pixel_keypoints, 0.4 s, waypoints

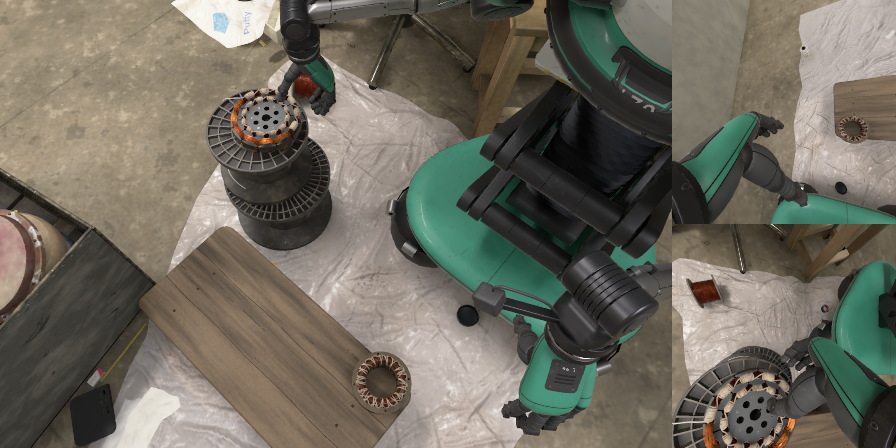R -78 -261 1006, -47 51 72, 83 -3 56, 60, tips 15 9 125, 21 84 126, 4 84 125, -12 85 122, -27 87 109. L 235 187 631, 6 11 99, 12 -99 11, 96, tips 15 12 123, 21 -106 124, 4 -106 125, -13 -107 122, -28 -104 102. Camera 1181, -2 -43 -90

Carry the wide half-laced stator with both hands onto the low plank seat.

R481250500437312498473319501t500499500i501501500m500500500r500500500l500500500 L712742501682646501674781501
